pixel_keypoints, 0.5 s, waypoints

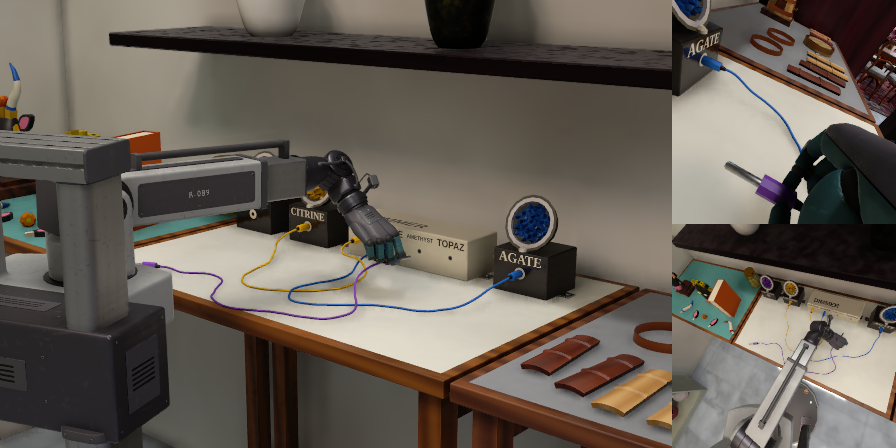R 108 88 2172, 19 92 36, 59 18 -79, 0, tips 18 34 104, 19 60 104, 7 33 70, -8 28 65, -17 31 57. Base. Camera 674, -1 -97 -24

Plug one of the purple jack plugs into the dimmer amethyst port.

R546478542551553543558555544t500505497i501491495m500499500r500500499l501500501 B500500500
